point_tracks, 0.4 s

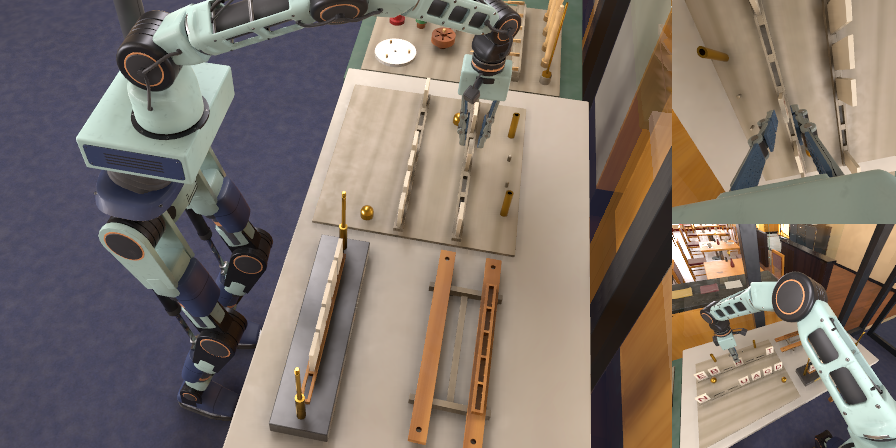R 292 -187 1501, -1 66 75, -98 -17 14, 26. Base. Camera 1145, 0 -63 -77
0: (481.3, 89.8, 1.411)
1: (482.9, 136.6, 1.498)
2: (461.2, 133.3, 1.504)
base: (0.000, 0.000, 0.000)

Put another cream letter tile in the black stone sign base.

0: (479.2, 99.8, 1.431)
1: (481.0, 145.7, 1.518)
2: (459.6, 142.4, 1.524)
